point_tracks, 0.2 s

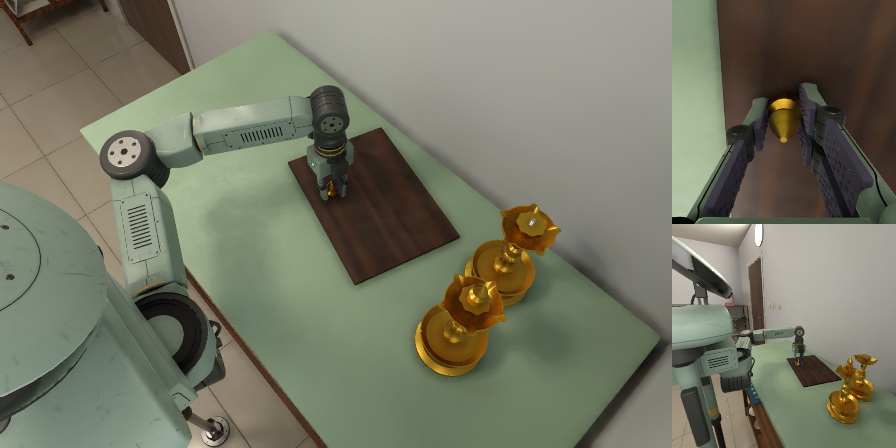R -10 -79 1069, 1 52 85, 85 -45 26, 25. Base. Camera 901, -1 -52 -85
0: (329.4, 154.3, 0.967)
1: (321.9, 192.6, 1.063)
2: (338.8, 184.2, 1.075)
base: (0.000, 0.000, 0.000)

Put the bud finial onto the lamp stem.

0: (332.2, 147.1, 0.944)
1: (329.1, 184.5, 1.044)
2: (336.7, 180.7, 1.049)
